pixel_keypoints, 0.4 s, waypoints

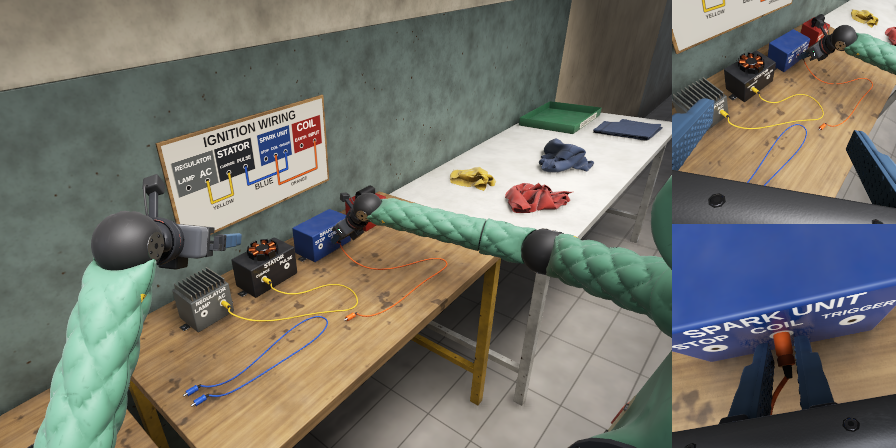R 5 48 1531, -43 47 77, 68 -39 62, 19. L -234 22 818, 21 -2 98, 98 8 -20, 110. Camera 830, -6 -88 -47

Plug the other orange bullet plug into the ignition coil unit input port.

R517494499495524497505515501 L330523500402522500336512500
